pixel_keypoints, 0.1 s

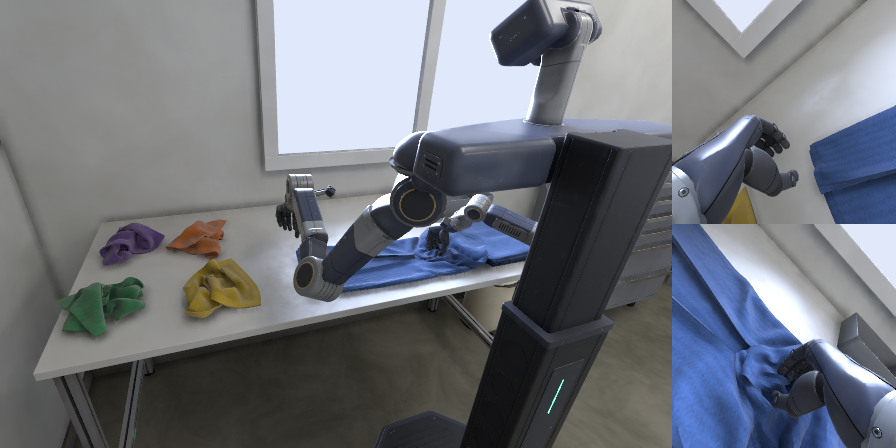R 352 92 1299, -4 89 46, -52 -41 75, 24, tips 15 27 125, 21 67 126, 4 66 126, -13 66 122, -28 68 109. L -136 20 1222, -5 87 48, 34 47 -82, 35, tips 15 -22 124, 21 -71 125, 4 -72 126, -12 -72 122, -28 -74 109. Base. Camera 1491, 4 -89 -46

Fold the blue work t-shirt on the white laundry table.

R604492499602541502595534496t500505500i500494500m500494500r500494500l500495500 L458459500460513503456503497t500500500i500500500m500500500r500500500l500500500 B500500500
